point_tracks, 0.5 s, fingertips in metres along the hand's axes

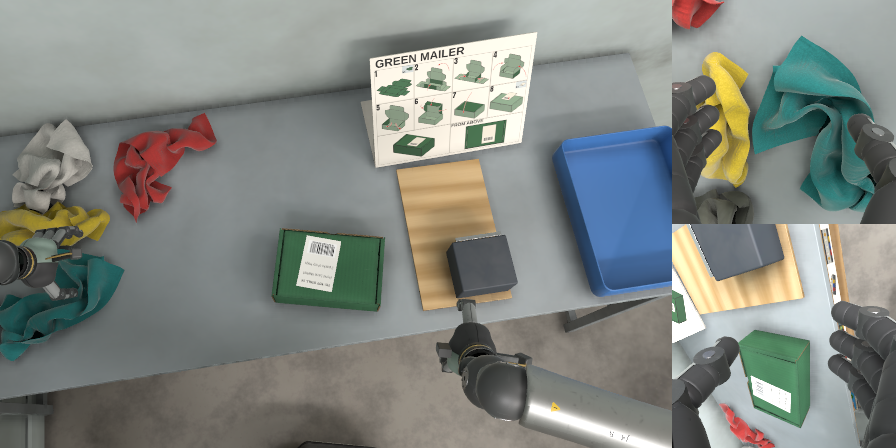R 225 192 1079, 2 -15 99, -8 98 15, 69, tips 0 -44 145, 23 43 147, 0 43 147, -23 43 147. L -539 79 1195, 11 7 99, 12 99 -8, 99, tips 0 59 145, 23 -57 147, 0 -57 147, -23 -58 147. Base. Camera 1302, 0 -32 -95
0: (472.1, 352.5, 0.960)
1: (461.5, 304.7, 1.072)
2: (455.8, 351.8, 1.086)
3 thumb: (0.000, -0.044, 0.145)
4 index: (0.023, 0.043, 0.147)
5 middle: (0.000, 0.043, 0.147)
6 ring: (-0.023, 0.043, 0.147)
10: (30.8, 261.9, 1.076)
11: (69.9, 291.8, 1.190)
12: (65.1, 233.0, 1.200)
13 thumb: (0.000, 0.059, 0.145)
14 index: (0.023, -0.057, 0.147)
15 middle: (0.000, -0.057, 0.147)
16 ring: (-0.023, -0.058, 0.147)
base: (0.000, 0.000, 0.000)

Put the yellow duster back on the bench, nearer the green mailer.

0: (474.4, 353.6, 0.960)
1: (463.5, 305.5, 1.072)
2: (457.8, 352.7, 1.086)
10: (32.2, 262.4, 1.073)
11: (71.1, 292.3, 1.188)
12: (66.1, 233.0, 1.197)
13 thumb: (0.000, 0.060, 0.145)
15 middle: (0.000, -0.058, 0.147)
base: (0.019, 0.030, -0.001)
